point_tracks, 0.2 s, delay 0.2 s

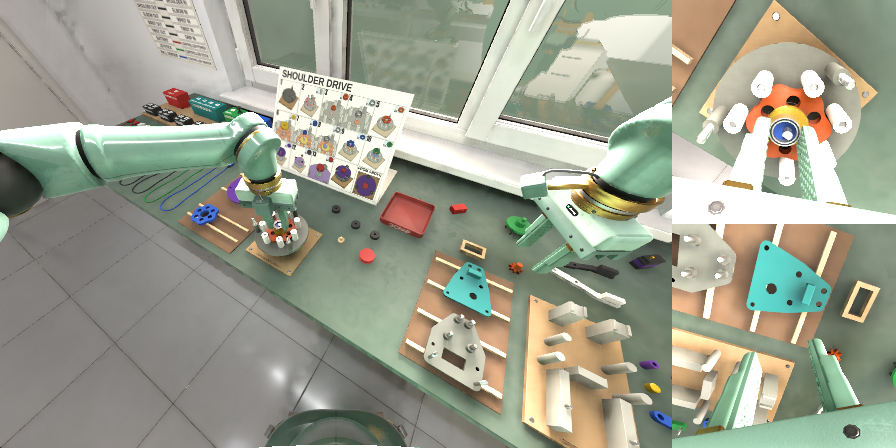R 333 50 375, 0 64 77, 0 -77 64, 40. L -137 -1 529, 0 63 78, 100 7 -6, 24. Base. Head 0 51. Camera 495, 0 -63 -78
0: (599.0, 201.7, 0.282)
1: (544.5, 268.9, 0.356)
2: (524.3, 238.1, 0.394)
10: (264.6, 183.8, 0.436)
11: (286.1, 223.3, 0.528)
12: (267.9, 221.9, 0.531)
base: (0.000, 0.000, 0.000)
head: (0.000, 0.891)

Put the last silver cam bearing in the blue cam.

0: (599.1, 201.9, 0.282)
1: (544.6, 268.9, 0.356)
2: (524.3, 238.1, 0.394)
10: (265.0, 185.4, 0.438)
11: (289.5, 224.7, 0.530)
12: (265.1, 222.8, 0.533)
